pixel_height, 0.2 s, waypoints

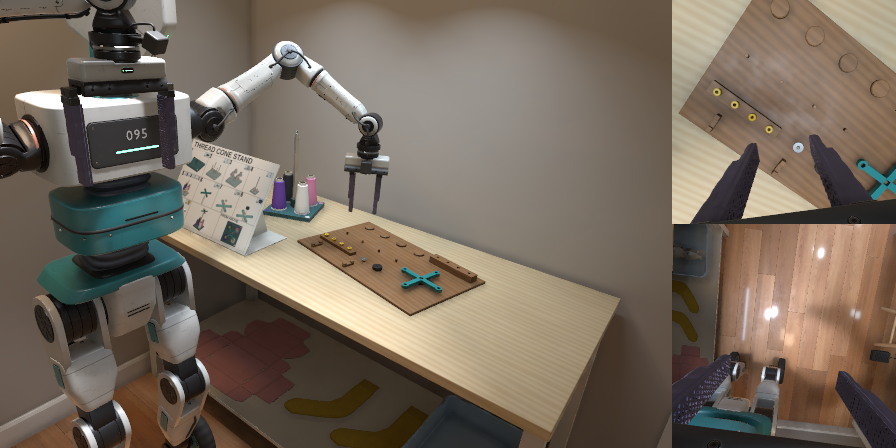R -312 243 751, 0 100 0, -64 0 -77, 128. L 117 539 1410, 0 100 -1, 99 0 -12, 62. Base. Camera 701, 2 39 92, 100 -6 0

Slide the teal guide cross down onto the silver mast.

R129168458500500500500 L362208162500500500500 B549500501
